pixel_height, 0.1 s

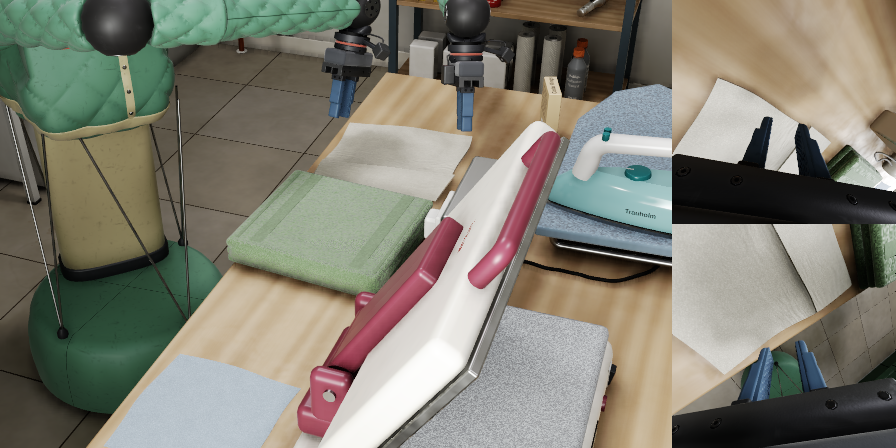R -13 886 1725, -19 92 -34, -52 -39 -76, 28. L 227 888 1661, -2 92 -39, 8 -39 -92, 28. Camera 957, -1 56 83, 100 2 0

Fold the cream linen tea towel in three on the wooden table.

R343106070510515492500 L465119070514486502500
